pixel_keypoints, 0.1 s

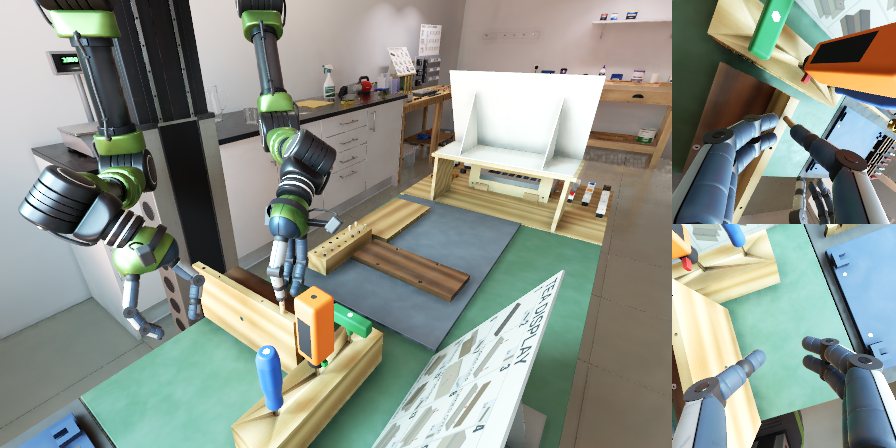R -256 152 560, 32 94 13, -78 34 -53, 39, tips 0 -29 145, 12 28 146, -12 28 146. L -84 106 582, -9 99 10, -25 8 -97, 13, tips 0 15 146, 12 -14 147, -12 -14 147. Base. Camera 534, -1 -89 -46

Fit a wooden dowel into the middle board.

R310536500358626502318655498t500500500i500500500m500500500 L454497511446607511452599510t500500500i500500500m500500500 B500500500
